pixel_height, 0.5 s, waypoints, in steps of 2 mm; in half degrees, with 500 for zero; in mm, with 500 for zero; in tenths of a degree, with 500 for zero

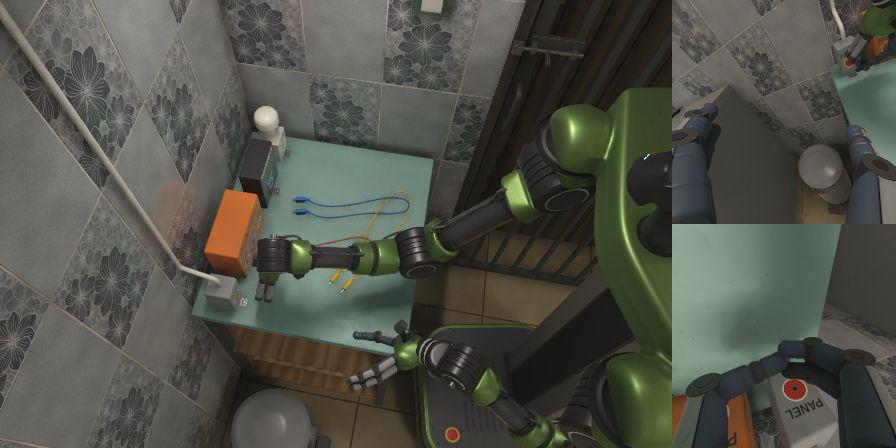R -215 1329 496, -25 92 -31, -8 -34 -94, 0, tips 0 -5 129, 12 3 130, -12 4 130. L 20 1205 299, -97 25 -7, 8 55 83, 126, tips 0 75 145, 12 -74 147, -12 -74 147. Base. Camera 2156, -2 89 46, 100 2 0

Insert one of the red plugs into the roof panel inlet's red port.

R273262433523499533524t500485501i500516500m500516500 L356357475500500500500 B500500500
